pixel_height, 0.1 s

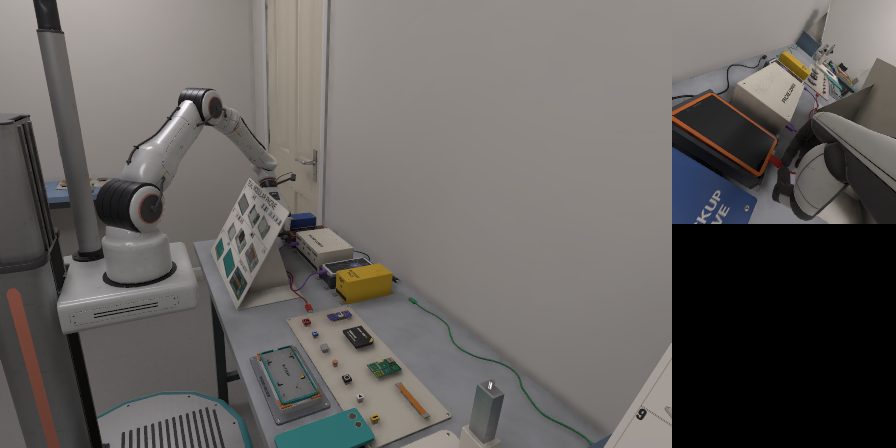R -190 562 1395, -2 100 2, 43 3 -90, 0, tips 24 55 154, 26 76 156, 9 62 102, -14 57 91, -30 56 82. Base. Camera 590, 1 33 94, 100 -4 0

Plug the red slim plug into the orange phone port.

R280238028500501499501t501507497i501491496m500500495r500500496l501501496 B500500500
